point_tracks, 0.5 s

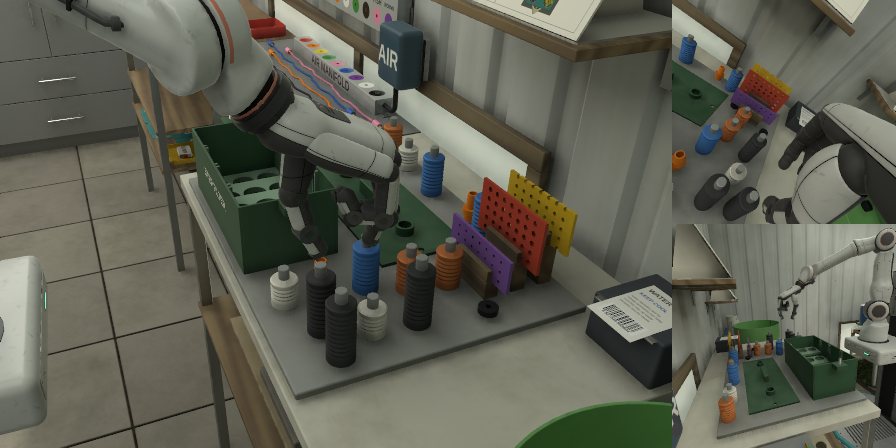R 11 15 758, 6 84 54, 95 -21 23, 25, tips 21 33 176, 22 97 178, 9 62 105, -14 57 93, -30 55 85. Base. Camera 612, 0 -85 -52
0: (339.1, 141.1, 0.694)
1: (326.1, 240.1, 0.753)
2: (363.3, 231.6, 0.764)
3: (0.021, 0.033, 0.176)
4: (0.022, 0.097, 0.178)
5: (0.009, 0.062, 0.105)
6: (-0.014, 0.057, 0.093)
7: (-0.030, 0.055, 0.085)
base: (0.000, 0.000, 0.000)

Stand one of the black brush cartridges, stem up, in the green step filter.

0: (338.9, 153.7, 0.702)
1: (327.0, 250.5, 0.761)
2: (362.1, 242.3, 0.771)
3: (0.021, 0.035, 0.177)
4: (0.021, 0.098, 0.178)
5: (0.009, 0.062, 0.104)
7: (-0.030, 0.055, 0.084)
